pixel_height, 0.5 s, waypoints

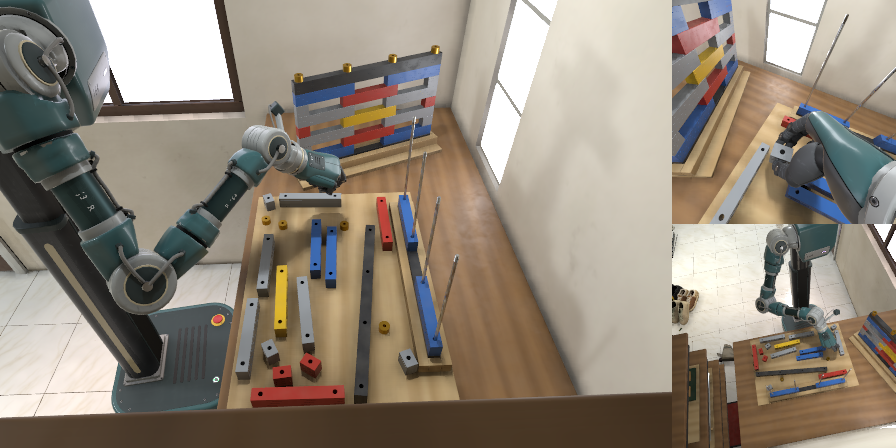R -42 622 781, -3 91 41, 100 -1 8, 17, tips 15 30 124, 24 61 126, 6 62 125, -9 40 60, -21 40 55. Base. Camera 743, -1 70 72, 100 2 0

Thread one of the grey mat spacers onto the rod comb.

R354143228500502501485t502516495i498490497m500493497r500500498l500501497 B500500500
